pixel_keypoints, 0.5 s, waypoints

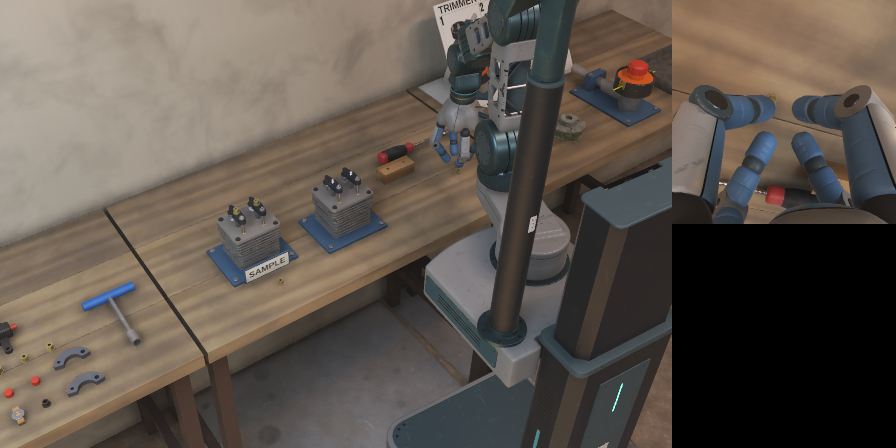R 290 -165 1902, 2 76 65, -99 9 -8, 28, tips 0 -24 158, 23 0 158, 0 23 157, -23 0 157. Base. Camera 2018, -2 -75 -66

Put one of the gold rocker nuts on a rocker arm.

R626341509633401510611406508t500500500i500500500m500500500r500500500 B500500500
